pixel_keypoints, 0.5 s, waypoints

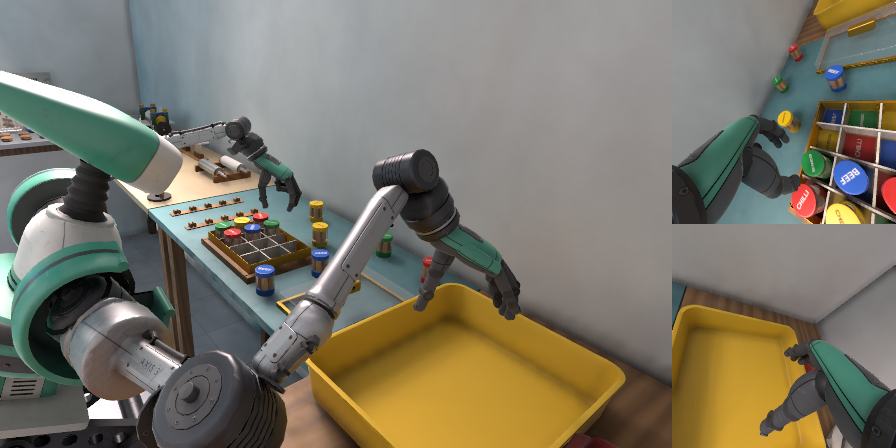R 179 113 648, -4 92 39, 100 1 8, 96, tips 15 -12 123, 21 106 124, 4 106 125, -13 107 122, -28 104 102. L -156 -52 1213, -5 91 40, -99 -9 7, 51, tips 15 -14 125, 24 -80 126, 6 -80 126, -10 -40 66, -22 -40 59. Base. Camera 541, 4 -92 -39

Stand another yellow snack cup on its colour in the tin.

R636502501 L480391613466449602492449615t500501500i500499500m500499500r500500500l500501501 B500500500
